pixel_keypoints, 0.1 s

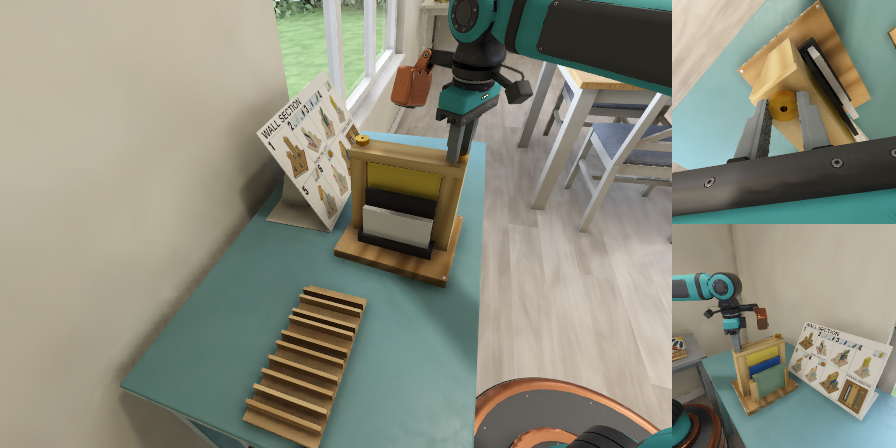R 226 -134 599, 7 74 67, -75 48 -45, 26. Camera 581, -7 -74 -67

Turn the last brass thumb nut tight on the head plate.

R635291498631388483611392514
